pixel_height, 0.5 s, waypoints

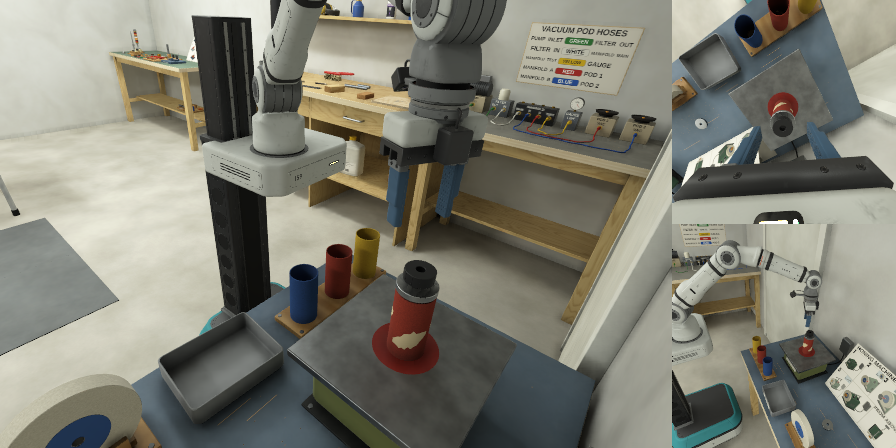R 117 210 408, 1 100 0, 92 0 40, 64. Base. Camera 549, 2 50 87, 100 -5 0

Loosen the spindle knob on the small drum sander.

R423231318500550500500 B500500500
